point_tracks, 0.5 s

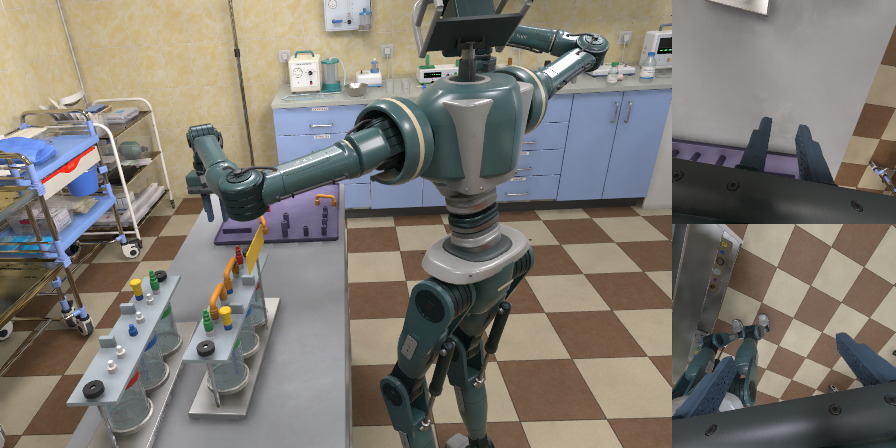R 440 -392 1552, 5 89 46, 78 -33 54, 110. L -302 -20 1269, 6 88 47, -99 1 11, 28. Base. Camera 731, -5 -89 -46
0: (478.7, 57.9, 1.497)
1: (462.4, 101.8, 1.517)
2: (488.4, 93.8, 1.587)
10: (208.7, 171.6, 1.213)
11: (208.1, 215.4, 1.272)
12: (226.1, 215.1, 1.267)
base: (0.000, 0.000, 0.000)

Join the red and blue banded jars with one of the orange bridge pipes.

10: (231.6, 167.1, 1.329)
11: (229.4, 208.2, 1.383)
12: (246.8, 206.5, 1.387)
